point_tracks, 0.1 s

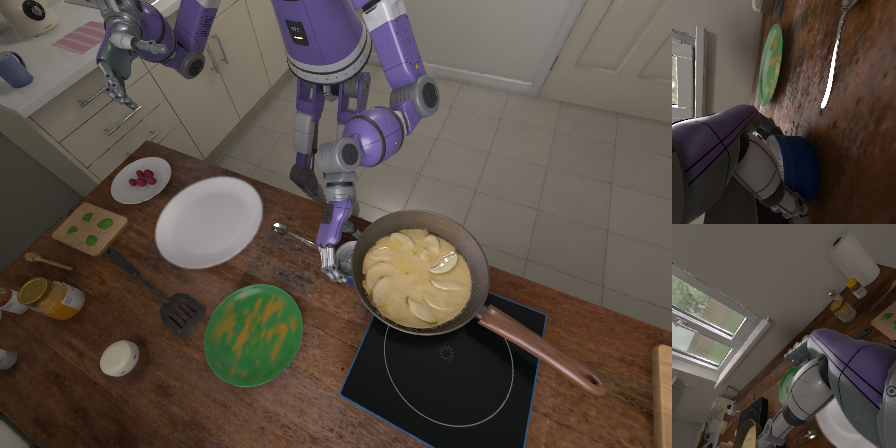R -364 -286 587, 81 52 -27, -56 81 -14, 96, tips 15 -12 123, 21 106 124, 4 106 125, -13 107 122. L 35 78 680, 55 74 39, 66 -67 34, 82, tips 16 1 125, 21 -94 126, 4 -96 125, -13 -95 121. Camera 1508, -9 -53 -85
0: (101.9, 47.3, 0.619)
1: (160.8, 47.8, 0.595)
2: (120.5, 94.0, 0.579)
3: (0.015, -0.012, 0.123)
4: (0.021, 0.106, 0.124)
5: (0.004, 0.106, 0.125)
6: (-0.013, 0.107, 0.122)
10: (319.7, 217.3, 0.634)
11: (365.7, 242.6, 0.697)
12: (335.4, 275.6, 0.663)
13: (0.016, 0.001, 0.125)
14: (0.021, -0.094, 0.126)
15: (0.004, -0.096, 0.125)
16: (-0.013, -0.095, 0.121)

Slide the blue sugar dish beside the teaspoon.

10: (318.0, 212.7, 0.640)
11: (361.4, 240.8, 0.701)
12: (335.7, 268.4, 0.671)
13: (0.016, -0.010, 0.126)
14: (0.021, -0.090, 0.127)
15: (0.004, -0.093, 0.125)
16: (-0.013, -0.092, 0.121)
